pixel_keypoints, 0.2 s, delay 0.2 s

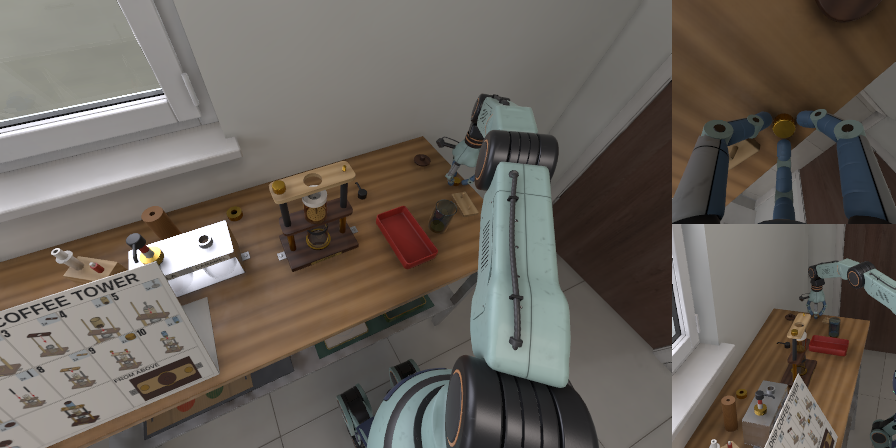R 401 -150 957, 0 58 81, 84 -45 32, 34, tips 0 -24 147, 23 12 146, -22 13 146. Base. Camera 713, 0 -58 -81

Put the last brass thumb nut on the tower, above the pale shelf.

R632391505613437507623429503t500503500i497499500m503498501 B500500500
